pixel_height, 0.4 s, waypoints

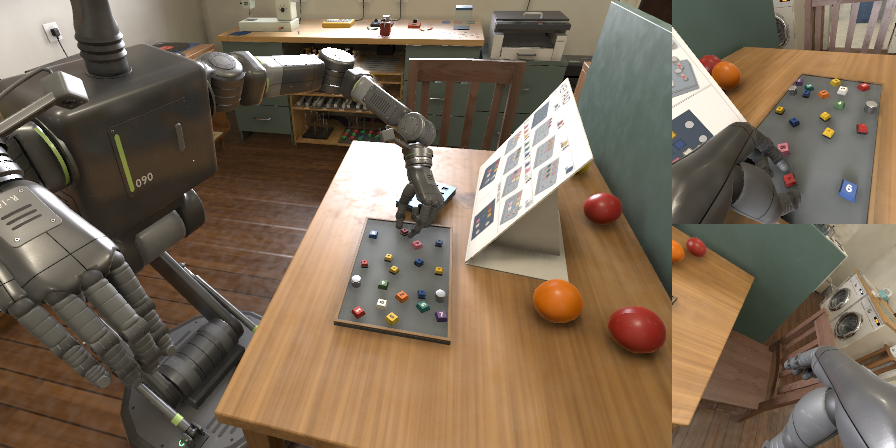R -208 271 228, 0 100 0, 87 0 -50, 96, tips 15 -12 123, 21 106 124, 4 106 125, -13 107 122, -28 104 102. L 137 536 698, -40 88 -25, -53 0 85, 13, tips 15 -27 125, 15 -67 126, 6 -43 74, -10 -41 66, -22 -39 59. Camera 560, -2 60 80, 100 4 0

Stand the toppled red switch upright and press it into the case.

R112321289500500500500 L406223036501500500501t500500500i500500500m499500501r500500500l500500500
